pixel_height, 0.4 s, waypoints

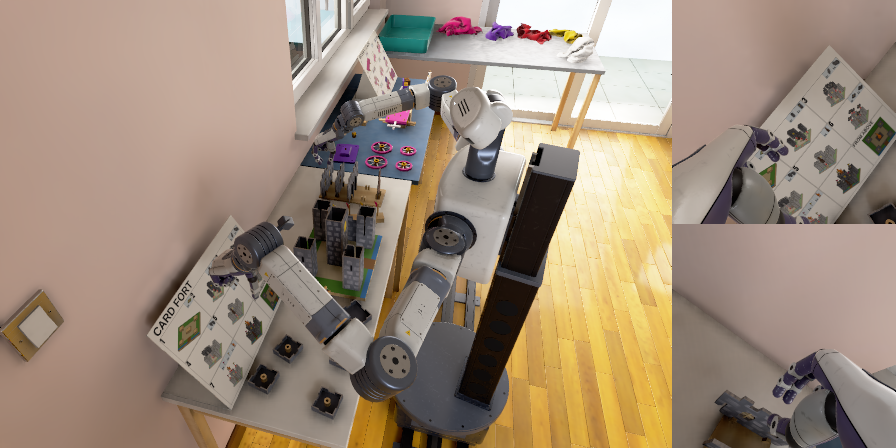R -61 903 1409, 0 100 -1, -96 1 27, 18, tips 15 30 125, 23 63 126, 6 63 125, -10 40 66, -21 39 59. L -235 763 671, 0 100 0, 83 0 -56, 74, tips 15 -3 124, 24 -91 126, 7 -91 125, -10 -40 66, -21 -39 59. Base. Camera 1060, -1 65 76, 100 2 0

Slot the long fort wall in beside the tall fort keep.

R324165135501500500500t500500500i501500500m500499500r500500500l500500500 L239284297500500500499t500500500i500500500m500500500r500500500l500500500 B500500500
